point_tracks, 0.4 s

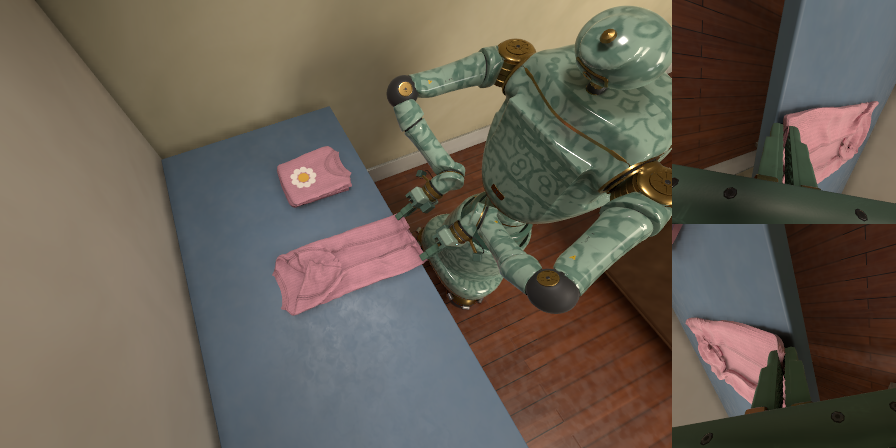R 219 -26 1071, -64 58 51, 67 8 74, 5. L 284 103 1004, -64 58 51, -67 -8 -74, 5. Base. Camera 971, -2 -46 -89
0: (427.2, 193.4, 1.010)
1: (397.5, 215.0, 1.062)
2: (401.3, 215.7, 1.080)
10: (455.3, 234.4, 0.943)
11: (422.2, 255.3, 0.995)
12: (425.7, 255.4, 1.014)
base: (0.000, 0.000, 0.000)

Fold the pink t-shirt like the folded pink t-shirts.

0: (431.8, 184.9, 0.986)
1: (406.0, 208.4, 1.060)
2: (409.9, 208.2, 1.072)
10: (460.6, 226.0, 0.918)
11: (430.5, 248.3, 0.990)
12: (435.4, 247.4, 1.006)
